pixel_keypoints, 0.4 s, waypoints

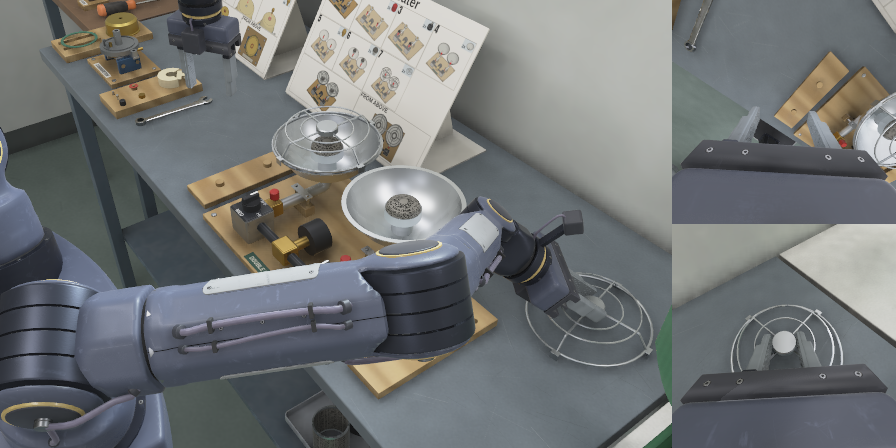R 363 111 997, 79 46 41, 2 64 -77, 34. L -217 -244 1215, 0 76 65, 93 23 -27, 68. Base. Camera 765, -1 -76 -65

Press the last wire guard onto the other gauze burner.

R700516452753559451759574476 L366192500 B500500500
